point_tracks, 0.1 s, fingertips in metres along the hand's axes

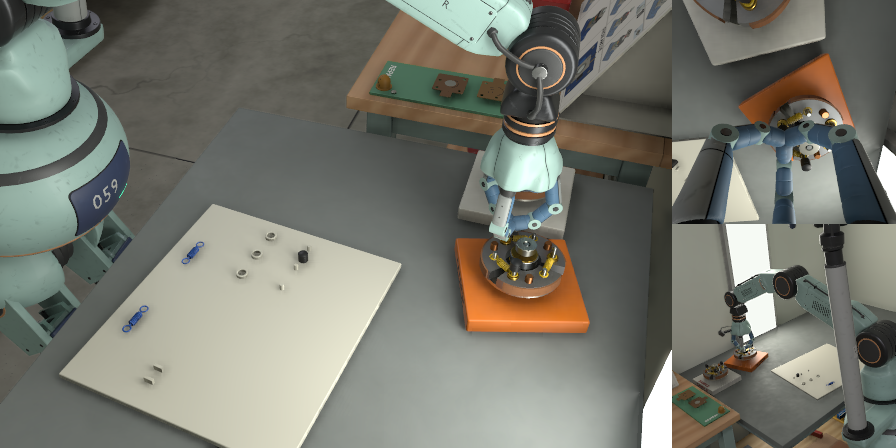R 221 6 946, 1 75 66, 48 58 -66, 0, tips 0 -6 130, 5 4 131, -6 4 130. Base. Camera 717, 0 -74 -67
0: (523.0, 151.2, 0.866)
1: (503.3, 222.9, 0.952)
2: (513.2, 232.0, 0.939)
3 thumb: (0.000, -0.006, 0.130)
4 index: (0.005, 0.004, 0.131)
5 middle: (-0.006, 0.004, 0.130)
base: (0.000, 0.000, 0.000)

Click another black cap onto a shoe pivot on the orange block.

0: (523.0, 152.6, 0.867)
1: (499.7, 221.6, 0.957)
2: (514.6, 235.5, 0.937)
3 thumb: (0.000, 0.009, 0.120)
4 index: (-0.014, -0.008, 0.114)
5 middle: (0.014, -0.008, 0.113)
